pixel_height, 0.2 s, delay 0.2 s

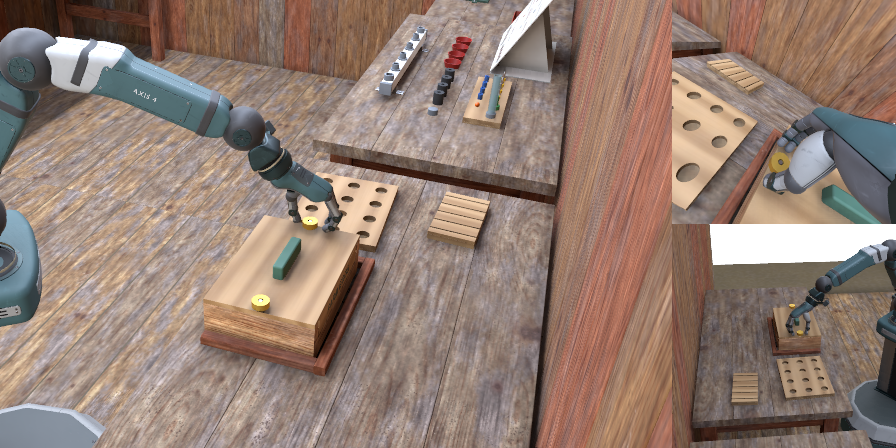R 1 757 1199, 7 97 24, 96 0 -27, 44, tips 13 15 125, 21 74 126, 4 75 125. Base. Camera 858, 3 54 84, 100 -6 0

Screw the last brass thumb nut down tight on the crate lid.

R312219102504505500496t501503500i500500500m500501500 B500500500
